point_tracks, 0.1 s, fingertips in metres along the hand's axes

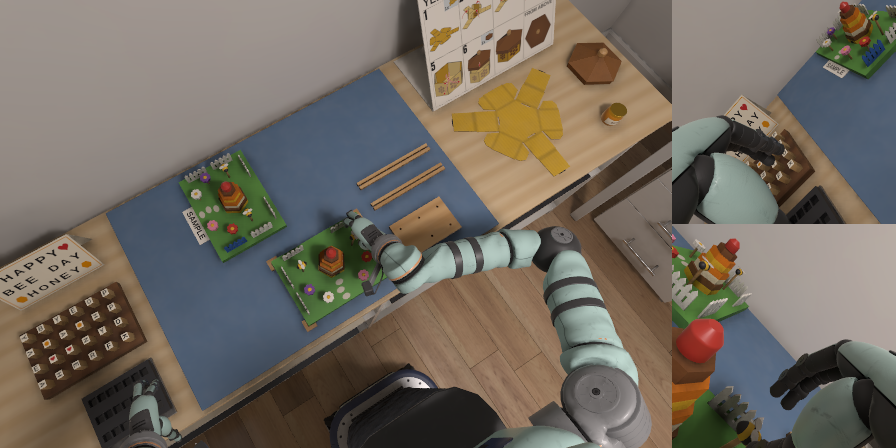R 44 20 1040, -17 6 98, -52 -85 -4, 37, tips 13 15 105, 20 64 106, 6 64 106. L -291 315 787, 0 32 95, 53 80 -28, 81, tips 13 10 103, 18 -89 104, 3 -89 105. Base. Camera 1098, 0 -32 -95
0: (367.1, 229.3, 0.922)
1: (361.0, 242.7, 1.041)
2: (347.9, 221.2, 1.039)
3 thumb: (0.013, 0.015, 0.105)
4 index: (0.020, 0.064, 0.106)
5 middle: (0.006, 0.064, 0.106)
10: (134.2, 414.0, 0.673)
11: (176.2, 437.0, 0.773)
12: (150.9, 382.6, 0.800)
13 thumb: (0.013, 0.010, 0.103)
14 index: (0.018, -0.089, 0.104)
15 middle: (0.003, -0.089, 0.105)
base: (0.000, 0.000, 0.000)

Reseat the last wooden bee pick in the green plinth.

0: (366.7, 231.6, 0.936)
1: (360.4, 244.2, 1.055)
2: (347.9, 223.7, 1.053)
3 thumb: (0.013, 0.016, 0.105)
4 index: (0.020, 0.063, 0.106)
5 middle: (0.006, 0.062, 0.106)
10: (134.2, 413.8, 0.673)
11: (176.2, 436.8, 0.773)
12: (151.0, 382.5, 0.801)
